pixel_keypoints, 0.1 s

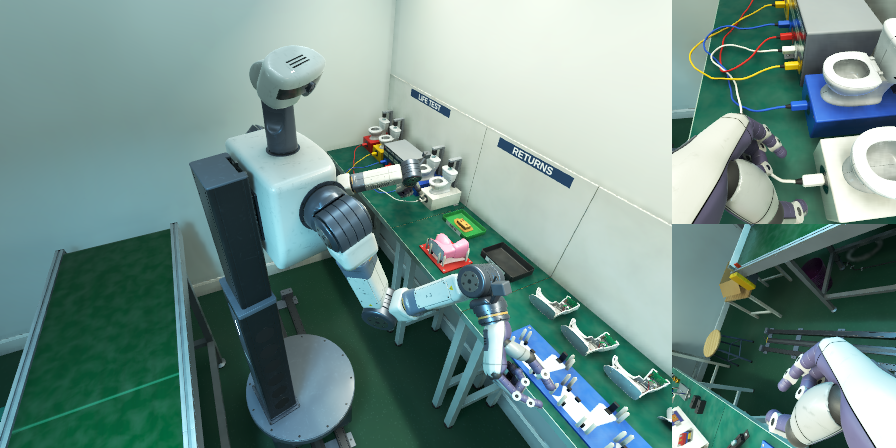R 372 305 635, 73 60 -32, -67 73 -16, 12, tips 15 28 124, 15 66 125, 6 43 74, -10 41 66, -22 39 59. L 333 -122 1458, 57 56 60, 54 30 -79, 32, tips 15 -14 125, 15 -79 125, 6 -43 74, -10 -40 66, -22 -39 59. Base. Camera 894, -2 -78 -63

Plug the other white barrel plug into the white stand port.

R646679500709737500697762499t500500500i500500500m500500500r500500499l501500500 L553418472573449469562445477t500500500i500499500m499499499r500500500l500500500 B500500500
